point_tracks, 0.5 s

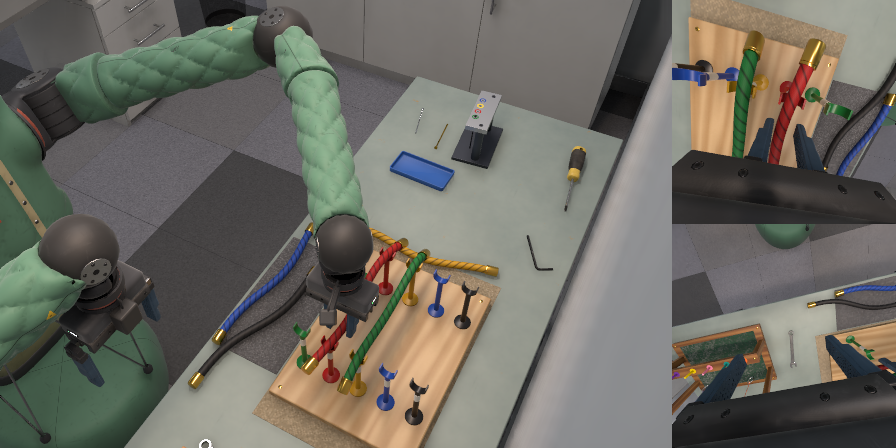R -299 170 937, 1 66 75, 49 -66 57, 110. L 9 174 1142, -2 69 72, -87 -36 33, 29. Camera 1097, -2 -66 -75
0: (100.0, 293.7, 0.847)
1: (91.7, 379.4, 0.899)
2: (153.5, 309.4, 0.974)
10: (341.8, 280.2, 1.055)
11: (327.9, 318.3, 1.150)
12: (352.6, 329.8, 1.134)

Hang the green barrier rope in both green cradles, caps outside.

0: (99.9, 293.5, 0.847)
1: (91.6, 379.4, 0.899)
2: (153.4, 309.3, 0.974)
10: (341.7, 276.8, 1.049)
11: (327.7, 315.5, 1.143)
12: (352.7, 327.0, 1.128)
